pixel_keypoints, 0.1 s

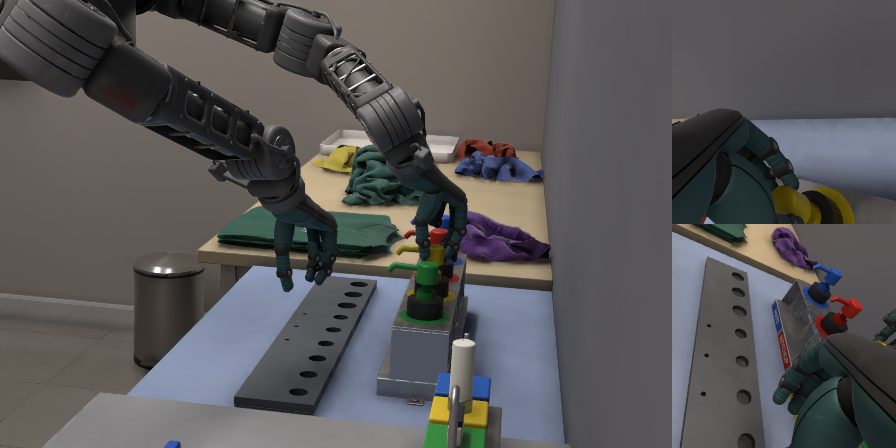R -49 78 1469, -3 97 23, 65 -15 74, 41, tips 15 19 124, 24 74 125, 6 75 125, -10 40 66. L 149 38 1524, -10 96 26, -82 6 -57, 20, tips 14 -28 124, 24 -62 125, 4 -64 125, -10 -43 56. Base. Camera 559, 4 -97 -23

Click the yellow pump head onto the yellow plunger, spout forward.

R466457500449585499479573501t500500500i500500500m500500500r500500500 L607432504589548506601547501t505463484i497515494m501519492r500500500 B500500500
